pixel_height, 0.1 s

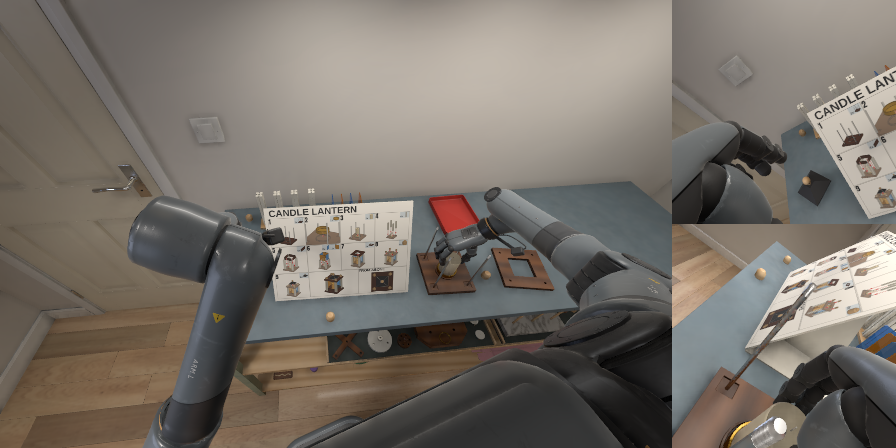R 364 717 466, 1 100 -1, -100 1 5, 43, tips 16 16 123, 26 75 125, 6 76 124, -15 69 121. L -175 407 268, 0 100 0, 35 0 -94, 96, tips 17 13 122, 29 -106 123, 6 -107 125, -18 -107 121. Base. Camera 802, 0 76 65, 100 0 0

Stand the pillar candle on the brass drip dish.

R451259085500500500502t500498500i500502500m500502500r500502500 L237257395 B500500500
